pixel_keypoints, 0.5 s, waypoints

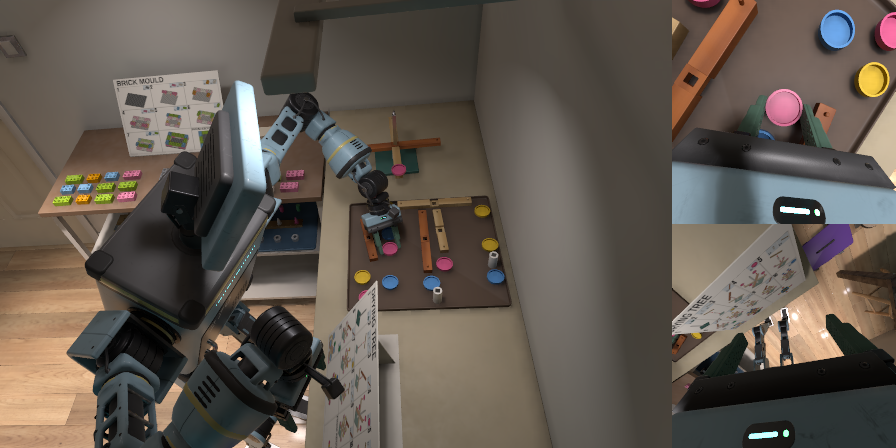R -54 302 909, 13 65 75, -39 73 -56, 110. L 165 71 1580, 27 90 34, -94 33 -14, 47. Base. Camera 1274, -12 -65 -75

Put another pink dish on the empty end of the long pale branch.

R456707500 L543473492543531493560521492 B500500500
